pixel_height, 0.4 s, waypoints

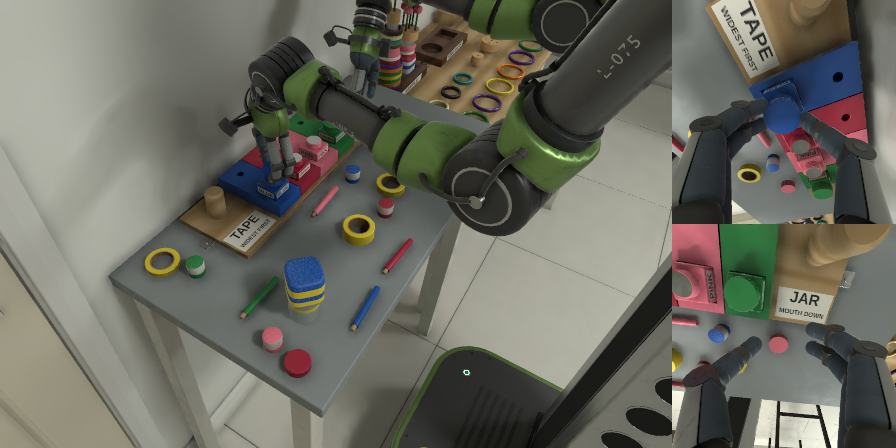R 72 578 908, 0 100 0, 30 0 96, 47, tips 0 -33 145, 12 31 146, -12 31 147. L -95 595 706, 1 100 1, -50 0 87, 31, tips 0 24 145, 12 -25 146, -12 -24 146. Base. Camera 689, 2 72 69, 100 -3 0

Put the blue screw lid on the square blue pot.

R361097111500500500501t500500500i500500500m500500500 L271172077499503501485t500482494i500516495m500516495 B500500500
